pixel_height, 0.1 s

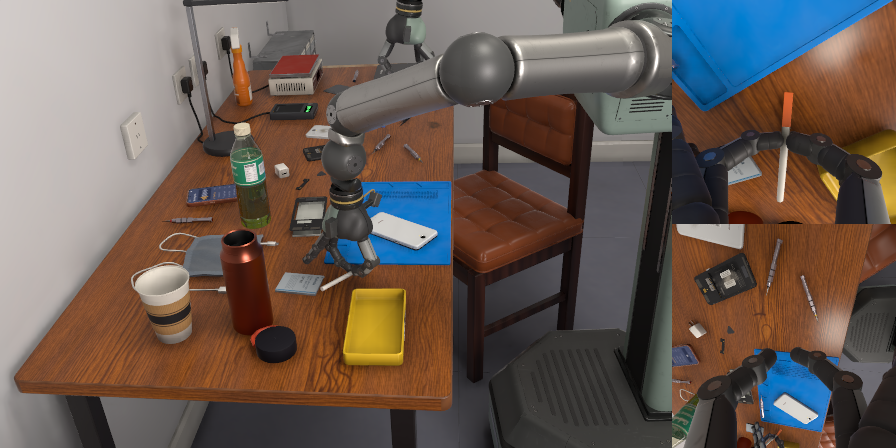R 105 555 1649, -17 99 1, 98 17 -5, 13, tips 0 -17 145, 23 102 129, 0 14 147, -23 102 129. L -31 749 1131, -1 100 0, 74 1 -67, 1, tips 0 11 130, 23 -101 131, 0 -8 132, -23 -95 136. Base. Camera 770, -4 49 87, 100 8 0

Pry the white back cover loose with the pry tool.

R399076215500500500500t500500500i500500500m500500500r500500500 L351274013500500500499t500495497i500500500m500506497r500496497 B500500500
